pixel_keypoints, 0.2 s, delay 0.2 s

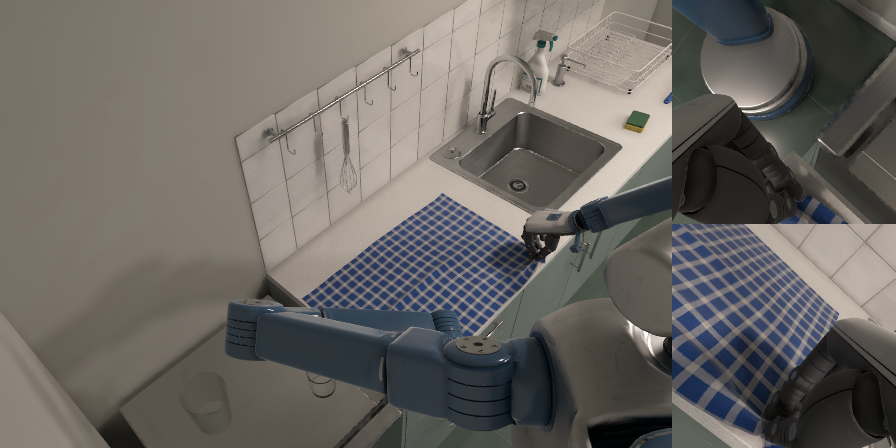R 618 93 1806, 4 66 75, -77 -46 45, 0, tips 20 53 178, 30 70 178, 5 70 178, -18 70 173, -39 73 155. L 206 402 1529, -29 15 95, -42 -91 1, 0, tips 14 -58 175, 28 -68 177, 5 -74 180, -18 -70 173, -39 -73 155. Camera 1425, -6 -70 -72

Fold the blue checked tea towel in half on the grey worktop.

R705506502t503521493i499493497m501496498r500500500l500501500 L597733500575720500578731500t511462483i500519492m502515493r500499500l500500500
